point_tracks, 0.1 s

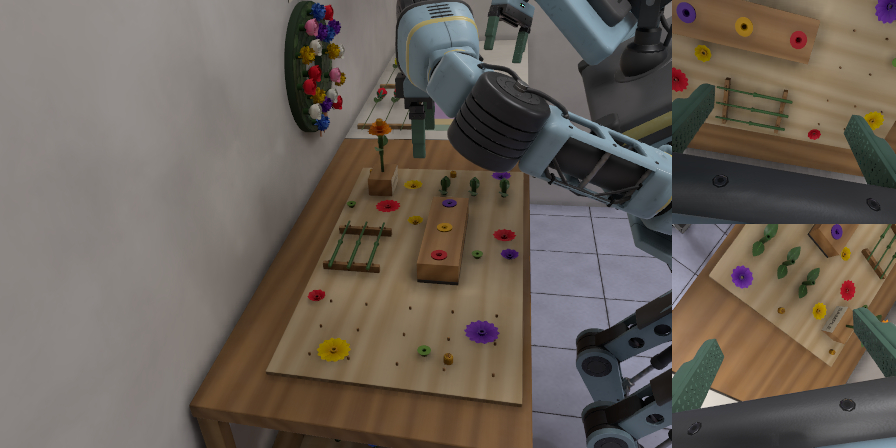R 397 -408 1414, -19 98 10, -74 -8 -67, 110. L 158 -156 1065, 10 84 53, -26 53 -80, 110. Base. Camera 1545, -10 -84 -53
0: (513.6, -0.8, 1.402)
1: (517.3, 57.7, 1.457)
2: (486.9, 43.0, 1.371)
10: (421.5, 69.5, 1.002)
11: (417.9, 151.3, 1.013)
12: (428.2, 120.9, 1.117)
base: (0.000, 0.000, 0.000)

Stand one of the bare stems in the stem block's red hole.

0: (503.6, 8.1, 1.416)
1: (510.0, 66.2, 1.460)
2: (477.4, 49.7, 1.378)
10: (421.4, 69.3, 1.002)
11: (417.7, 151.1, 1.013)
12: (428.1, 120.7, 1.117)
